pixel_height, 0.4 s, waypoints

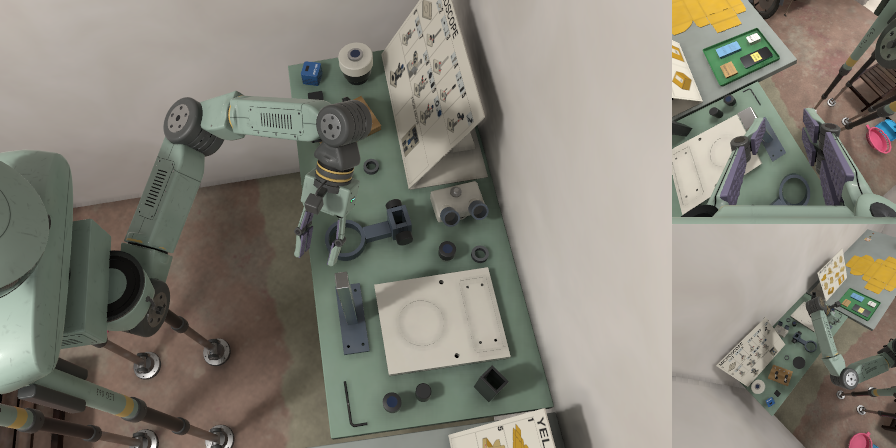R -130 1000 412, -26 78 -57, -91 0 42, 48. Base. Camera 1295, -9 90 42, 100 10 0

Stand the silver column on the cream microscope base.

R337253215478465506500
